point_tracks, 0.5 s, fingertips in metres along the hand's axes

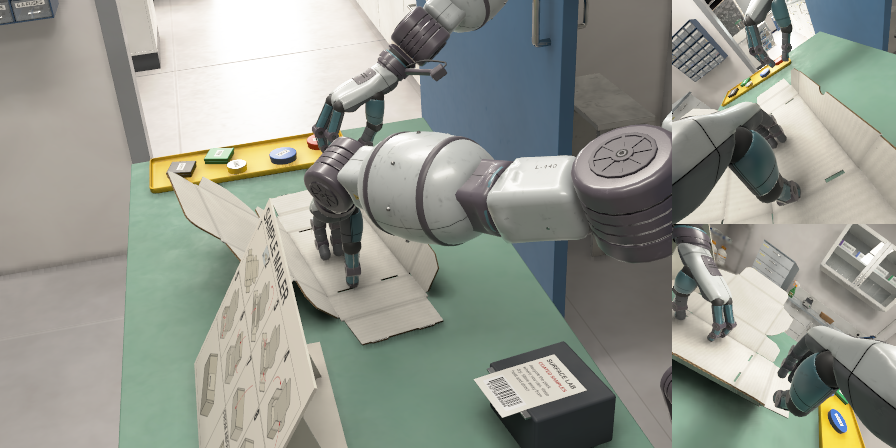R 20 -134 1659, -15 89 42, -93 1 -37, 23, tips 22 36 153, 30 78 154, 6 80 154. L 10 62 1475, 9 86 50, 32 46 -83, 75, tips 22 -11 153, 30 -106 154, 6 -105 154. Base. Camera 1675, -9 -86 -50
0: (356.4, 89.6, 1.609)
1: (356.5, 151.3, 1.667)
2: (335.2, 150.9, 1.651)
3 thumb: (0.022, 0.036, 0.153)
4 index: (0.030, 0.078, 0.154)
5 middle: (0.006, 0.080, 0.154)
10: (334.8, 197.4, 1.415)
11: (350.8, 274.7, 1.436)
12: (332.2, 246.8, 1.515)
13 thumb: (0.022, -0.011, 0.153)
14 index: (0.030, -0.106, 0.154)
15 middle: (0.006, -0.105, 0.154)
base: (0.000, 0.000, 0.000)

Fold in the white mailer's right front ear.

0: (356.1, 116.6, 1.651)
1: (356.5, 176.0, 1.708)
2: (334.6, 175.7, 1.692)
3 thumb: (0.021, 0.035, 0.153)
4 index: (0.030, 0.081, 0.154)
5 middle: (0.006, 0.081, 0.155)
10: (335.9, 210.0, 1.422)
11: (351.8, 286.7, 1.445)
12: (333.5, 257.2, 1.524)
13 thumb: (0.018, -0.012, 0.153)
14 index: (0.030, -0.105, 0.154)
15 middle: (0.007, -0.110, 0.155)
